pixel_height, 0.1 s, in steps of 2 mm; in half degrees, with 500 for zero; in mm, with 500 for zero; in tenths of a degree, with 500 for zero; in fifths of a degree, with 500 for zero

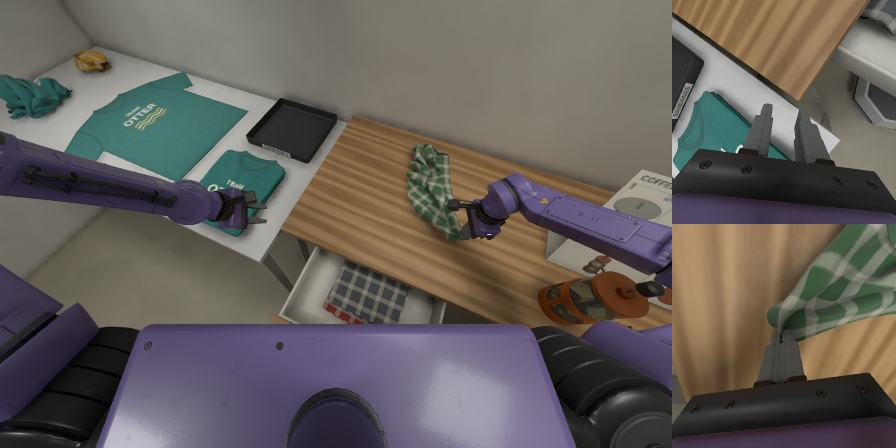R 387 610 287, 4 100 1, 10 -1 99, 2. L -215 550 324, 38 85 37, 0 39 -92, 30. Base. Head 0 62. Camera 1521, 0 88 47, 100 0 0

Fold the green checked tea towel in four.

R462242454500522502498 L259213485
